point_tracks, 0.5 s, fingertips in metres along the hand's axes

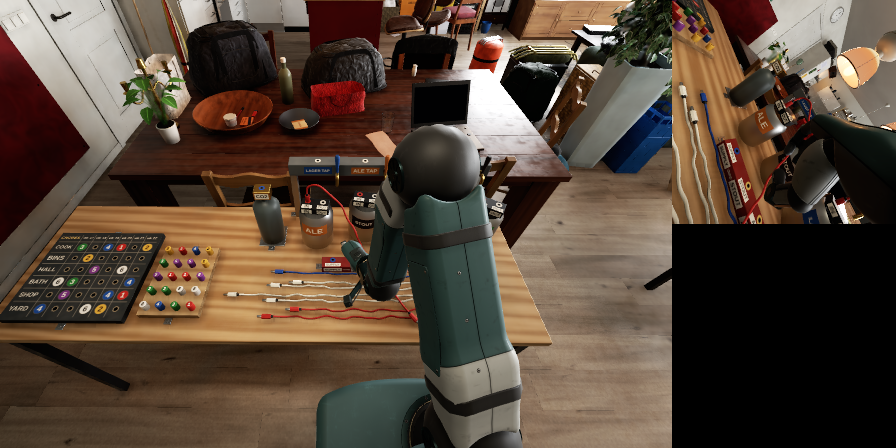R 53 109 878, 10 32 94, -47 -82 33, 14, tips 18 26 106, 17 68 108, 7 44 74. Base. Camera 949, 0 -65 -76
0: (351.1, 250.4, 0.765)
1: (355.8, 265.1, 0.873)
2: (350.1, 255.0, 0.884)
3 thumb: (0.018, 0.026, 0.106)
4 index: (0.017, 0.068, 0.108)
5 middle: (0.007, 0.044, 0.074)
base: (0.000, 0.000, 0.000)

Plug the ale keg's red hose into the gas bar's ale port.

0: (380.4, 263.5, 0.786)
1: (376.5, 282.1, 0.886)
2: (374.3, 271.0, 0.901)
5 middle: (0.007, 0.043, 0.073)
